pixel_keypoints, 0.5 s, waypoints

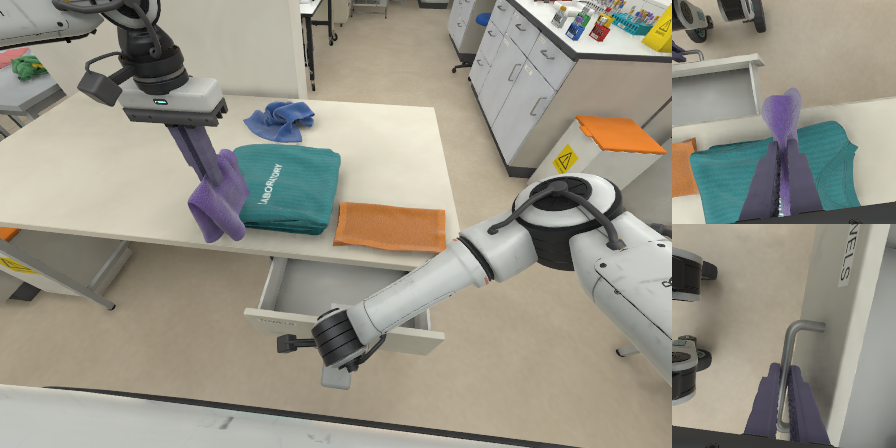R 9 279 582, 2 48 88, 11 -87 48, 11. L -229 -86 479, 0 62 78, -99 -9 7, 10. Base. Head 6 52. Camera 1364, 0 -62 -78

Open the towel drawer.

R501700468501712475502697467 L345336499368428498381430499 B500500500
